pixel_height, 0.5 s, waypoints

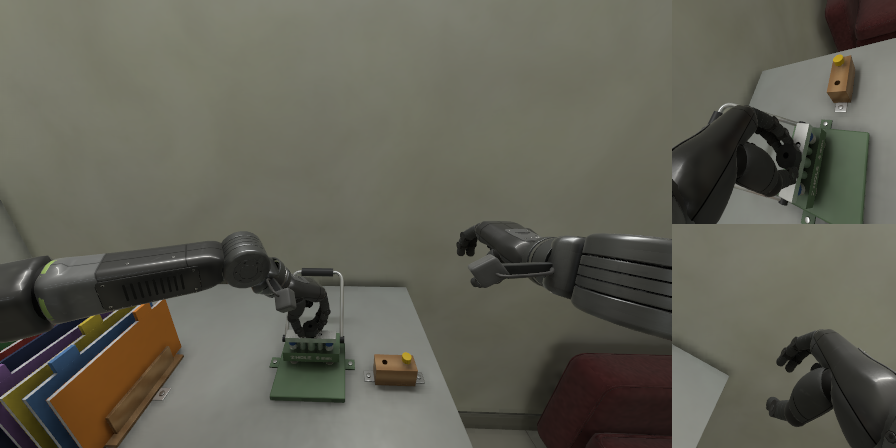R 242 213 349, 4 83 56, 4 -56 83, 42, tips 15 18 124, 24 76 125, 6 75 125, -10 40 66, -21 39 60. L -58 374 367, -1 100 0, -78 -1 -62, 24, tips 14 -28 124, 24 -67 126, 6 -66 125, -10 -43 56, -22 -42 51. Base. Camera 487, 0 36 93, 100 0 0

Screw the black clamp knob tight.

R471264274500500500501t500500500i500500500m500500500r500500500l500500500 L309327112499497499508t500504500i500496500m500496501r501501500l500500500 B500500500
